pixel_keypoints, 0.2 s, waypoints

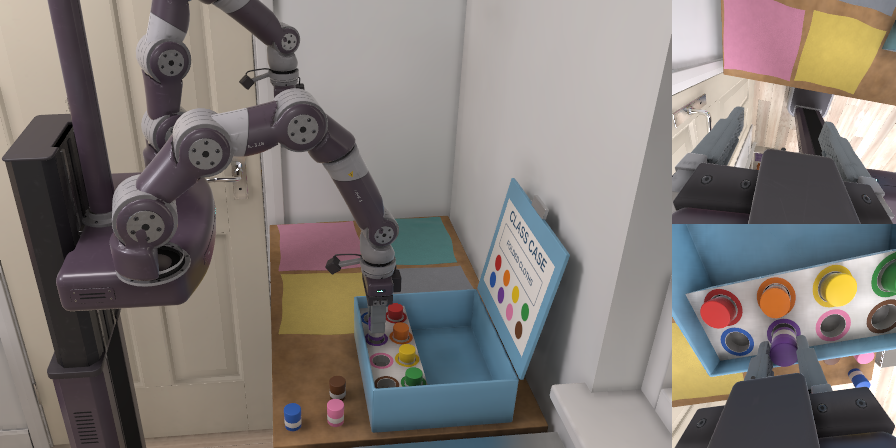R 83 199 1445, 1 87 49, 9 49 -87, 32. L -118 -219 1680, 1 87 49, 9 49 -87, 94. Base. Camera 1009, -1 -87 -49

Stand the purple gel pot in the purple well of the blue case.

R540571500537635498541653503 L448289500 B500500500
